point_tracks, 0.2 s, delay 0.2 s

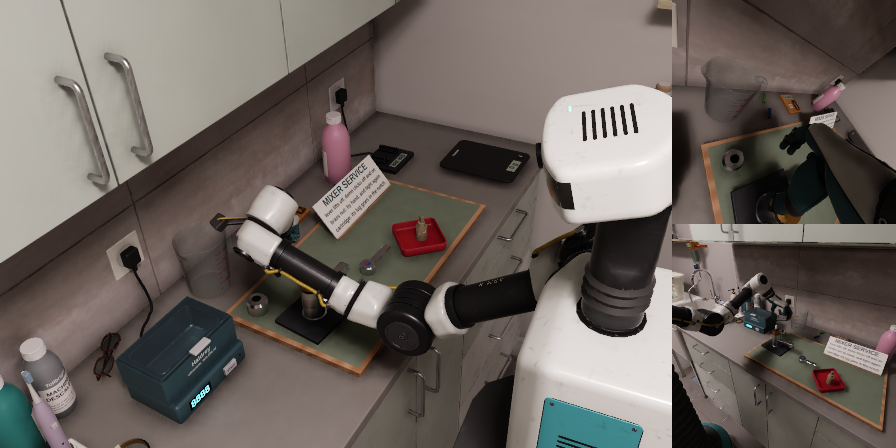R -123 71 1375, 7 80 60, -11 -59 80, 64, tips 15 8 124, 24 86 126, 6 86 125, -10 40 66, -22 39 60. Base. Camera 1022, -7 -81 -59
0: (267.7, 210.2, 1.303)
1: (276.4, 270.3, 1.342)
2: (274.8, 244.8, 1.409)
3: (0.015, 0.008, 0.124)
4: (0.024, 0.086, 0.126)
5: (0.006, 0.086, 0.125)
6: (-0.010, 0.040, 0.066)
7: (-0.022, 0.039, 0.060)
base: (0.000, 0.000, 0.000)

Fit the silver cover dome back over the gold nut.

0: (253.8, 212.8, 1.317)
1: (268.3, 271.0, 1.357)
2: (255.4, 248.0, 1.420)
3: (0.015, 0.007, 0.124)
4: (0.024, 0.087, 0.125)
7: (-0.021, 0.039, 0.060)
